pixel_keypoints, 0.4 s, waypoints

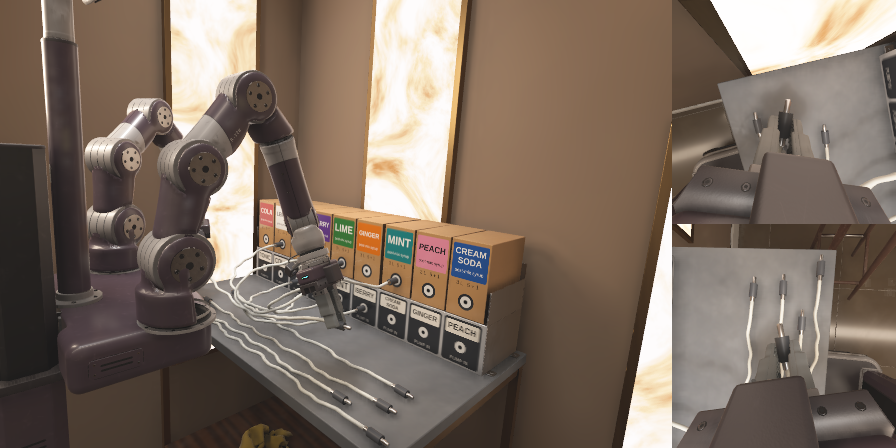R -2 204 830, 32 94 -7, -53 12 -84, 16. L -472 99 1329, -11 84 53, 95 -7 32, 16. Base. Camera 488, 5 -99 -16

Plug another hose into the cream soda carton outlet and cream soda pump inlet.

R453542428476625424470630438 L331484451342530452334532456 B500500500
